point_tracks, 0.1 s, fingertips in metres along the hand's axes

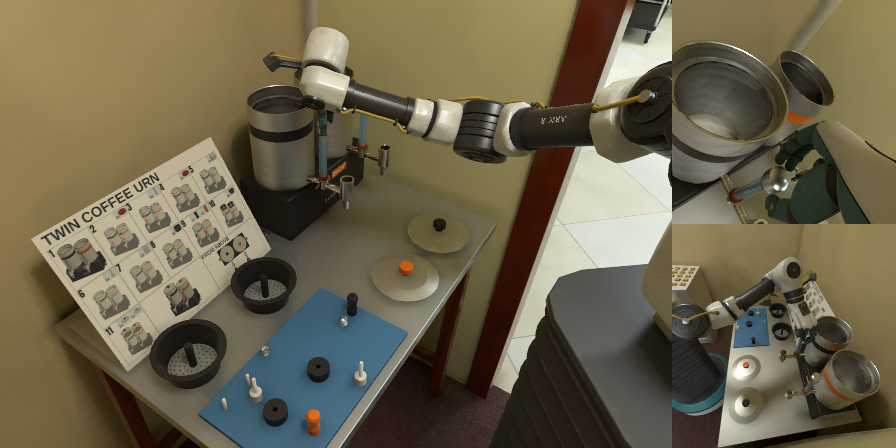R -25 -218 1087, 0 76 65, 9 -64 76, 34, tips 15 22 124, 23 72 125, 6 72 125, -10 40 66, -22 39 60. Base. Camera 833, 1 -77 -64
0: (323.0, 69.0, 1.010)
1: (322.3, 128.7, 1.066)
2: (324.9, 116.3, 1.108)
3 thumb: (0.015, 0.022, 0.124)
4 index: (0.023, 0.072, 0.125)
5 middle: (0.006, 0.072, 0.125)
6 ring: (-0.010, 0.040, 0.066)
7 little: (-0.022, 0.039, 0.060)
base: (0.000, 0.000, 0.000)

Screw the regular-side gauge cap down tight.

0: (322.9, 68.6, 1.010)
1: (325.5, 128.3, 1.066)
2: (321.3, 116.3, 1.107)
4 index: (0.024, 0.071, 0.125)
5 middle: (0.006, 0.071, 0.125)
7 little: (-0.021, 0.039, 0.059)
base: (0.000, 0.000, 0.001)
